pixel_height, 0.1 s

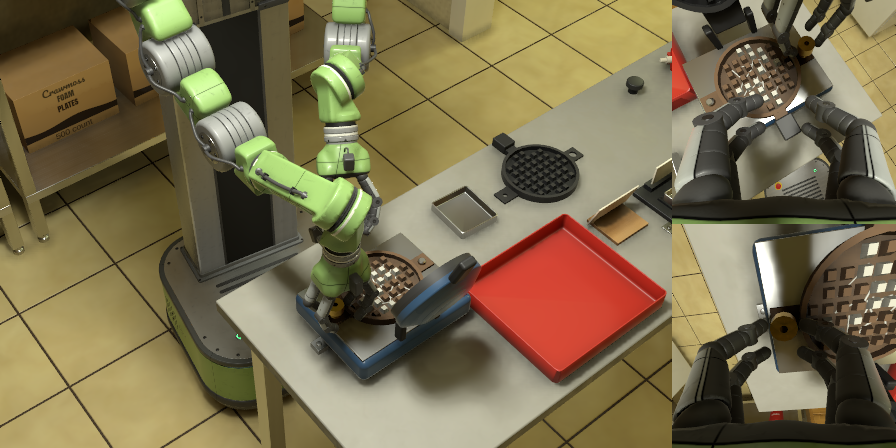R 8 1298 1005, 0 100 0, 84 0 54, 34, tips 19 -25 147, 18 25 147, -18 24 146, -18 -24 146. L 20 1253 1158, 7 79 -61, -99 -1 -12, 45, tips 18 31 147, 18 -31 147, -18 -30 147, -18 30 147. Base. Camera 1390, 0 73 68, 100 0 0

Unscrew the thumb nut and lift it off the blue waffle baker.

R335313092499559500499t500500500i500500500m500500500r500500500 L346226137500500500501t500500500i500500500m500500500r500500500 B500500500
